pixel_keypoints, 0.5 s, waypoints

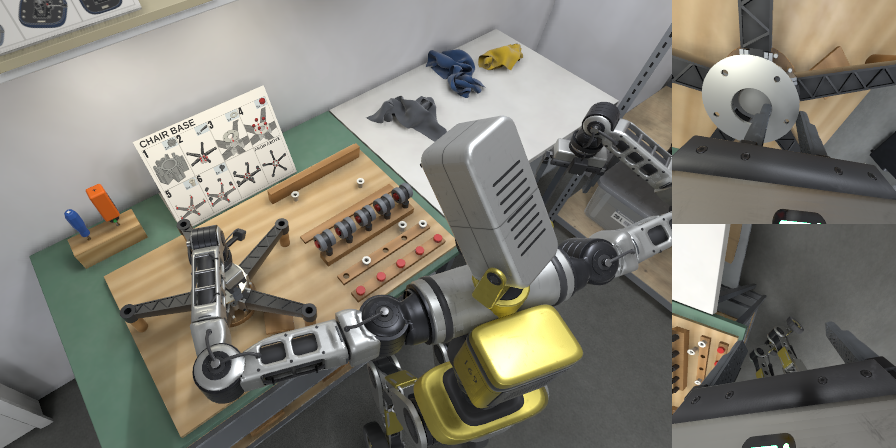R 581 -107 1137, 1 58 81, 96 23 -17, 110. L -260 166 1098, 6 62 78, 74 49 -45, 37. Base. Camera 1124, -1 -58 -81

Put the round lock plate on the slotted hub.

R744387500 L385564513403611514392595510
